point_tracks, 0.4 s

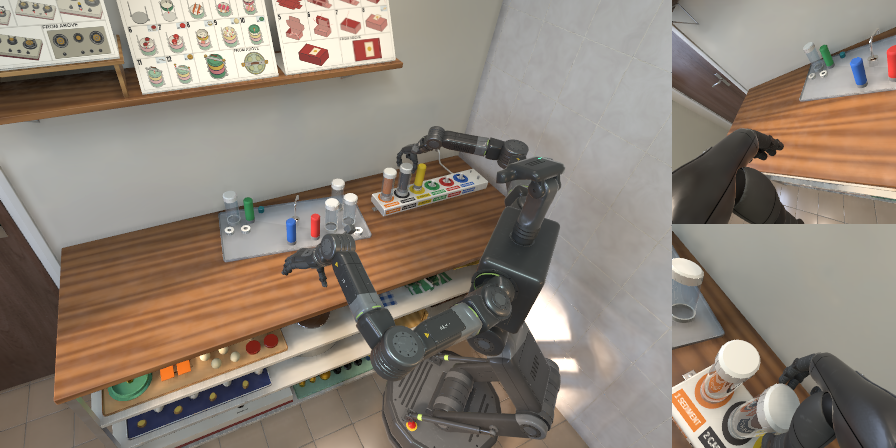R 318 -257 1850, -3 74 68, -66 -53 54, 62, tips 15 8 124, 23 85 126, 6 86 125, -10 40 66, -21 39 59. L -85 155 1239, -4 74 67, 86 37 -36, 96, tips 15 12 123, 21 -106 124, 4 -106 125, -13 -107 122, -28 -104 102. Base. Camera 2064, 4 -74 -68
0: (409.8, 142.9, 1.768)
1: (412.6, 170.2, 1.828)
2: (398.8, 162.0, 1.872)
3: (0.015, 0.008, 0.124)
4: (0.023, 0.085, 0.126)
5: (0.006, 0.086, 0.125)
6: (-0.010, 0.040, 0.066)
7: (-0.021, 0.039, 0.059)
10: (306.7, 246.5, 1.159)
11: (323.2, 282.5, 1.219)
12: (291.2, 266.4, 1.260)
13: (0.015, 0.012, 0.123)
14: (0.021, -0.106, 0.124)
15: (0.004, -0.106, 0.125)
16: (-0.013, -0.107, 0.122)
17: (-0.028, -0.104, 0.102)
base: (0.000, 0.000, 0.000)

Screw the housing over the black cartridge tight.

0: (410.0, 142.6, 1.769)
1: (414.6, 166.9, 1.846)
2: (396.4, 164.6, 1.853)
3: (0.015, 0.009, 0.124)
6: (-0.010, 0.040, 0.065)
7: (-0.021, 0.039, 0.060)
10: (306.7, 246.5, 1.159)
11: (323.1, 282.5, 1.219)
12: (291.2, 266.4, 1.260)
